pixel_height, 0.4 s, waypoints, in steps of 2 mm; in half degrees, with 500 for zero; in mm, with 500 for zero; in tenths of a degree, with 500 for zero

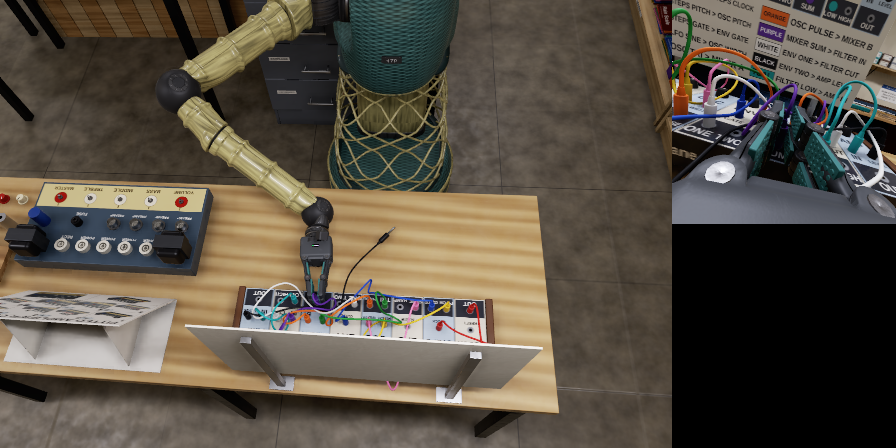R -138 1236 458, 0 -4 -100, -100 0 0, 12. Base. Camera 2160, -6 88 46, 100 7 0

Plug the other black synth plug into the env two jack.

R315286464502500500515 B500500500
